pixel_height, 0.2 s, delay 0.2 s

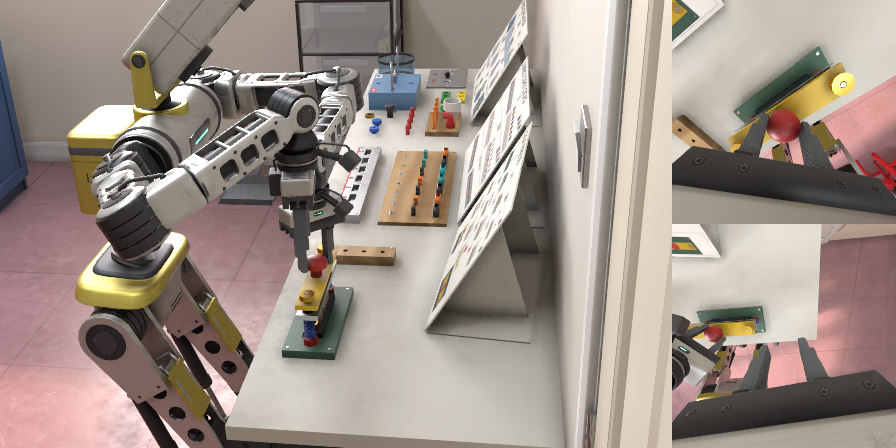R -89 696 1356, 0 100 0, -1 0 -100, 39. L -83 849 1549, 1 100 0, -85 1 -52, 43. Base. Camera 986, -2 45 89, 100 5 0

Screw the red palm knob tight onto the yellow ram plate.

L315260137499460500515 B500500500
